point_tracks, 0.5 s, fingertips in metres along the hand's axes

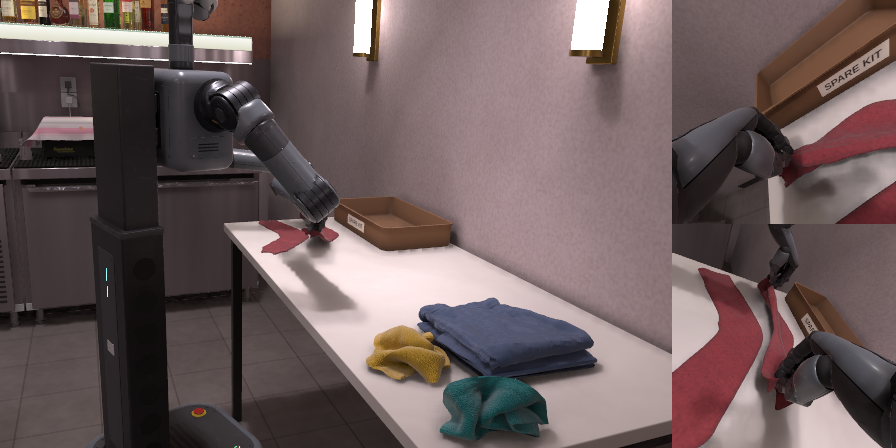R -81 12 1936, -4 97 26, 42 -22 88, 0, tips 16 44 121, 24 56 124, 6 56 124, -13 51 121. L -99 -65 2226, -3 96 26, -86 11 -51, 0, tips 16 -47 121, 24 -57 124, 6 -55 124, -13 -51 121. Base. Camera 1367, 4 -97 -25
0: (310.7, 189.9, 1.904)
1: (308.3, 227.3, 1.927)
2: (311.2, 225.9, 1.944)
3 thumb: (0.016, 0.044, 0.121)
4 index: (0.024, 0.056, 0.124)
5 middle: (0.006, 0.056, 0.124)
6 ring: (-0.013, 0.051, 0.121)
10: (308.9, 173.3, 2.194)
11: (305.8, 205.7, 2.221)
12: (310.6, 205.2, 2.231)
13 thumb: (0.016, -0.047, 0.121)
14 index: (0.024, -0.057, 0.124)
15 middle: (0.006, -0.055, 0.124)
16 ring: (-0.013, -0.051, 0.121)
base: (0.000, 0.000, 0.000)

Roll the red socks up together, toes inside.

0: (299.7, 186.4, 1.891)
1: (297.5, 224.2, 1.914)
2: (300.5, 222.7, 1.932)
3 thumb: (0.021, 0.070, 0.107)
4 index: (0.023, 0.038, 0.116)
5 middle: (0.006, 0.047, 0.120)
10: (297.8, 169.8, 2.177)
11: (294.8, 202.5, 2.204)
12: (299.6, 202.0, 2.214)
13 thumb: (0.021, -0.071, 0.107)
14 index: (0.022, -0.038, 0.116)
15 middle: (0.006, -0.046, 0.120)
